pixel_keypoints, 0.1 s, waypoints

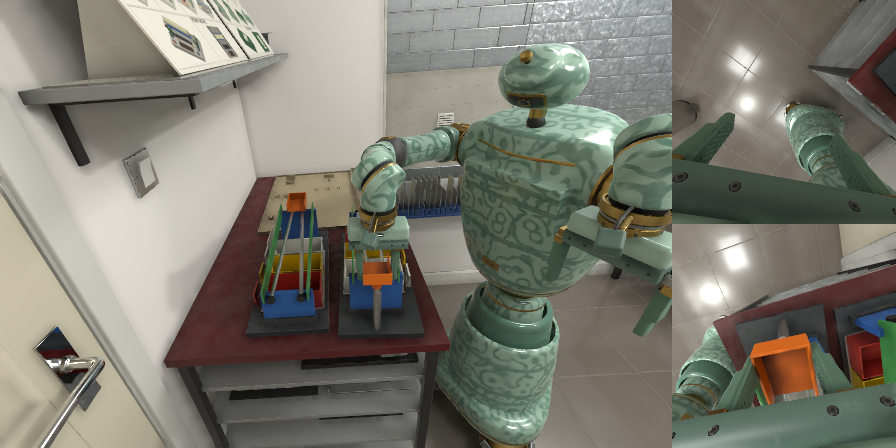R 84 100 649, 6 86 50, -100 3 6, 57. L 372 105 456, 5 87 50, -43 -43 79, 110. Base. Camera 592, -6 -86 -50

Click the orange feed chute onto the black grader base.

R540502509556576509524577508 L788500499712570500809653500 B500501499
